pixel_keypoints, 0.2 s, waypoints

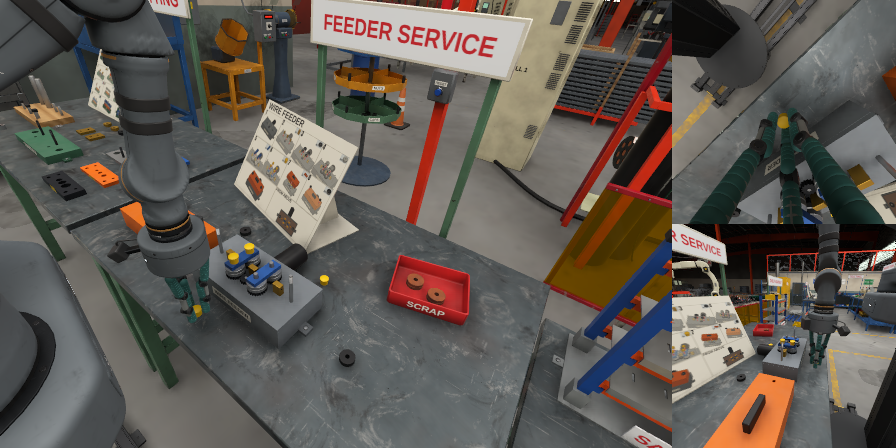R -278 168 634, -6 80 60, -80 -40 45, 19. Base. Camera 1385, 7 -80 -60

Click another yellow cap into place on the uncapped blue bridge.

R367511454384590462374579456 B500500500
